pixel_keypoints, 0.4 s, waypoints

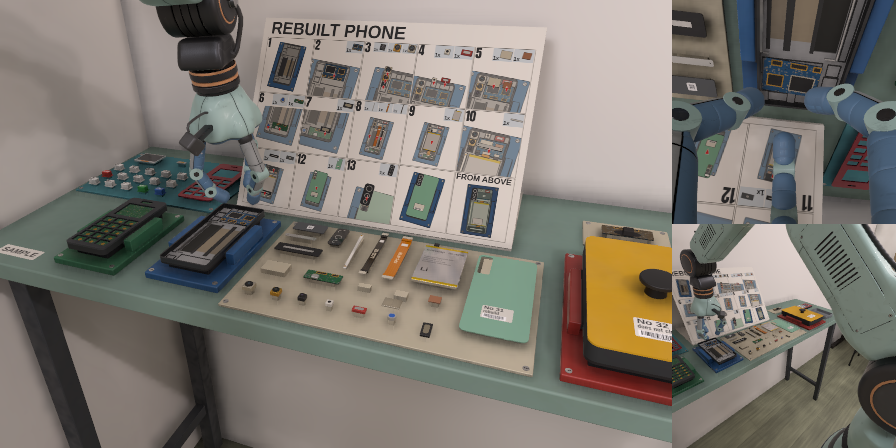R -133 -49 789, 11 82 56, -70 -33 63, 34, tips 0 -25 147, 22 13 146, -22 13 146. Camera 397, -2 -88 -48

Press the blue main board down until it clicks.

R386329499416456502393434506t500500500i500500500m500500501
